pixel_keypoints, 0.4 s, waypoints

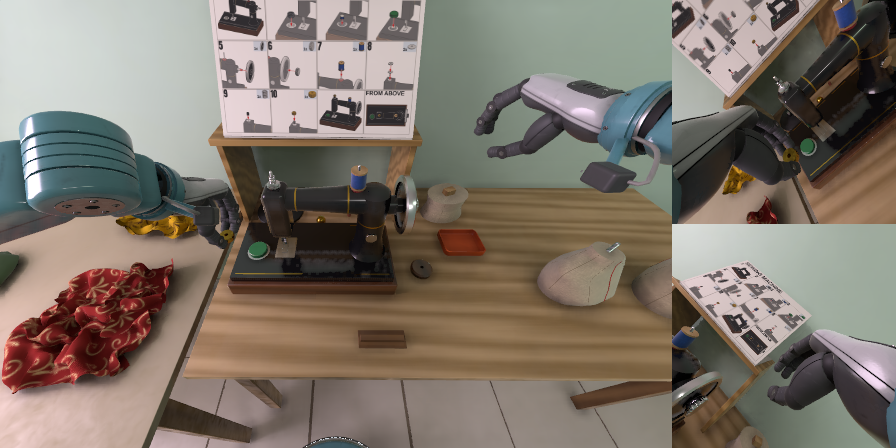R 236 -130 367, -18 17 97, -25 -96 12, 22, tips 15 28 124, 23 65 126, 7 65 125. L -190 16 414, 0 70 71, -4 71 -70, 19, tips 15 -29 124, 24 -62 125, 7 -62 125. Base. Head 0 46. Camera 540, 0 -70 -72

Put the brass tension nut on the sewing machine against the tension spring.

R745283500i500500500m500500500 L362374445392483470390470443t500495499i499503499m500502499 B500500500
